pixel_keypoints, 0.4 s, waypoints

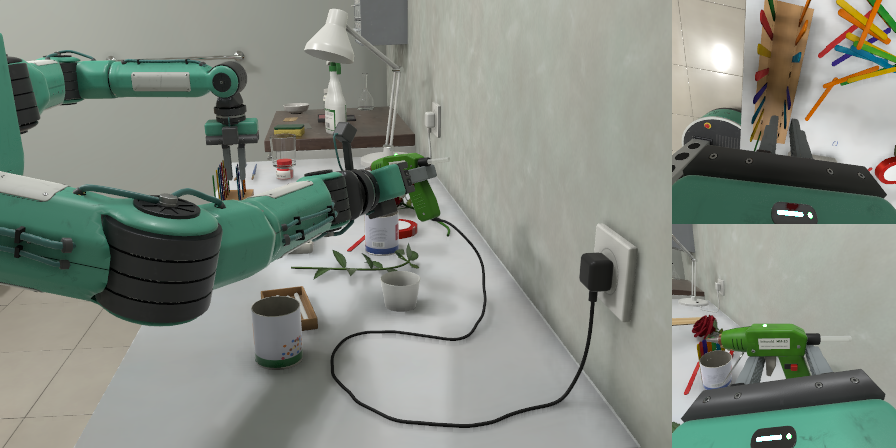R 126 -76 1068, 69 -21 69, 66 -19 -72, 55. L -223 -111 1471, 4 94 35, 100 -4 1, 17. Base. Camera 438, -4 -95 -30

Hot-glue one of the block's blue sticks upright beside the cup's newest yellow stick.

R527448500559437500594420500 L395344500404423500395424500 B500500500
